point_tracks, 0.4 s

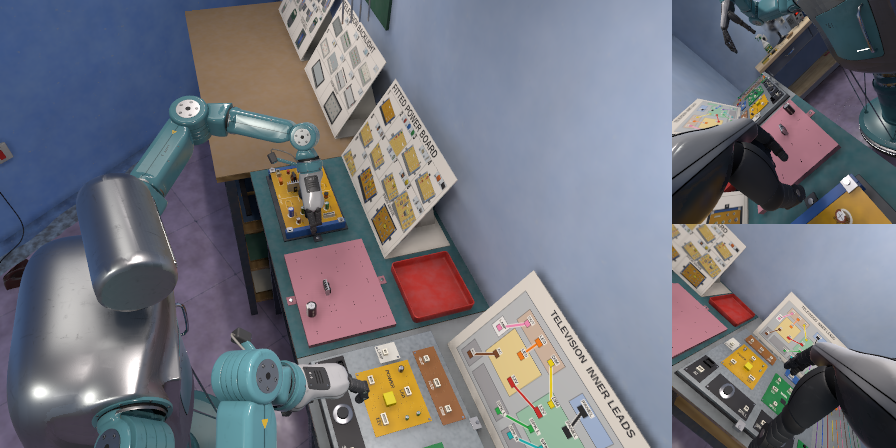R -22 287 799, -3 65 76, 96 -19 20, 96, tips 15 -12 123, 21 106 124, 4 106 125. L -66 -6 1276, -3 67 74, -29 -72 63, 25, tips 15 -19 124, 15 -75 126, 6 -43 74. Base. Camera 1916, 3 -65 -76
0: (322.6, 368.7, 0.707)
1: (286.6, 409.3, 0.787)
2: (355.6, 390.5, 0.811)
3: (0.015, -0.012, 0.123)
4: (0.021, 0.106, 0.124)
5: (0.004, 0.106, 0.125)
10: (309.1, 187.4, 1.187)
11: (307.4, 214.7, 1.290)
12: (311.9, 227.1, 1.262)
13: (0.015, -0.019, 0.124)
14: (0.015, -0.075, 0.126)
15: (0.006, -0.043, 0.074)
base: (0.000, 0.000, 0.000)

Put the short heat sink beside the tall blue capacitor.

0: (322.7, 369.0, 0.707)
1: (286.6, 409.5, 0.787)
2: (355.7, 390.7, 0.811)
10: (321.8, 223.5, 1.115)
11: (319.0, 249.5, 1.218)
12: (324.1, 263.3, 1.190)
13: (0.015, -0.020, 0.124)
